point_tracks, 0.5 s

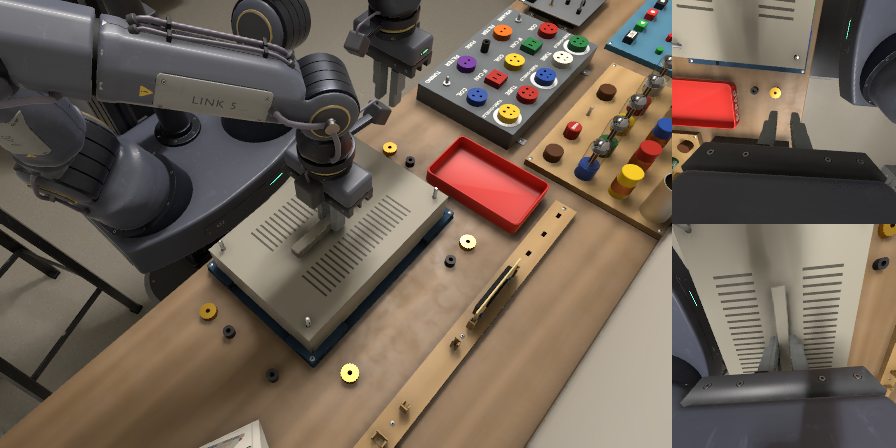R -6 -11 686, 4 55 84, 74 55 -39, 15. L 83 -208 765, 3 55 83, -74 -55 39, 18. Base. Camera 639, -3 -55 -84
0: (326.2, 160.7, 0.586)
1: (321.6, 208.9, 0.693)
2: (339.6, 222.3, 0.679)
10: (391.9, 25.9, 0.665)
11: (377.7, 87.7, 0.773)
12: (396.4, 98.3, 0.758)
base: (0.000, 0.000, 0.000)

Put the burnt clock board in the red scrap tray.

0: (315.0, 127.9, 0.541)
1: (316.1, 187.8, 0.645)
2: (326.9, 195.6, 0.637)
10: (391.9, 25.9, 0.665)
11: (377.6, 87.7, 0.773)
12: (396.3, 98.3, 0.758)
